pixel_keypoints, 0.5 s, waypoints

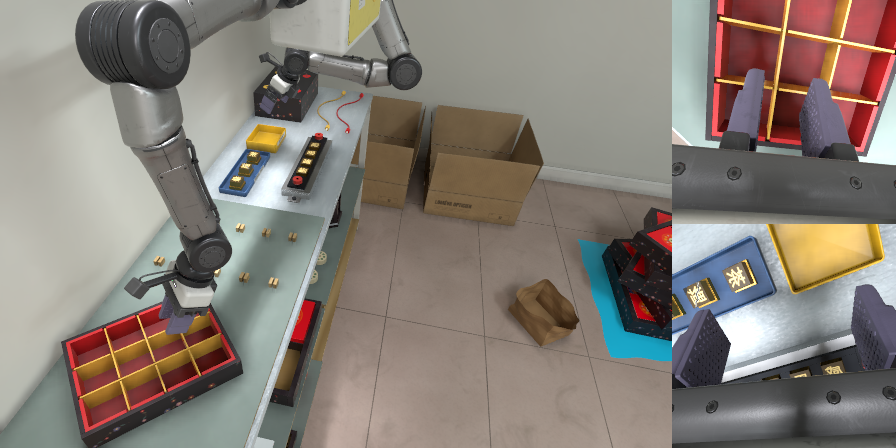R -199 -397 1428, -47 56 68, 41 -54 74, 94. L -298 176 811, -44 82 36, -54 -57 62, 30. Camera 835, 5 -76 -65

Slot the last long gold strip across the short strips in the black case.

R453273500 L370531475342597477352624477
